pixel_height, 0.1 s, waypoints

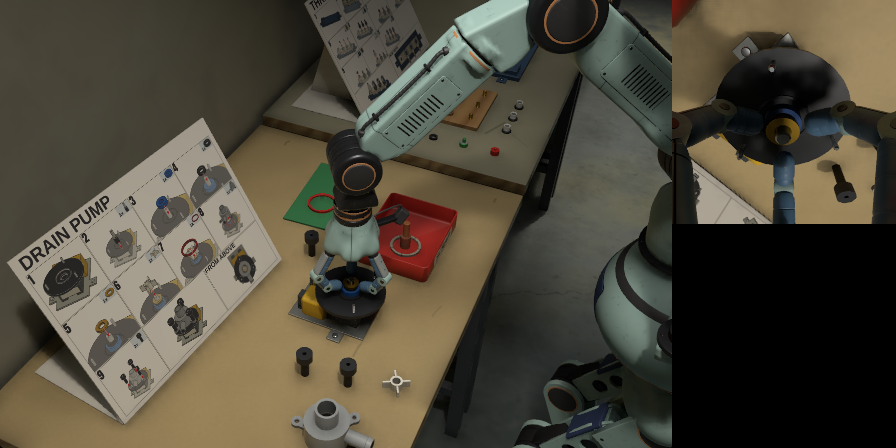R 30 902 894, 0 100 1, -5 1 -100, 36, tips 0 -26 133, 22 13 133, -22 13 133. Base. Camera 976, 0 65 76, 100 -1 0

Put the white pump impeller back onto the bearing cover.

R350266112500500500499t500500500i500500500m500500500 B500500500
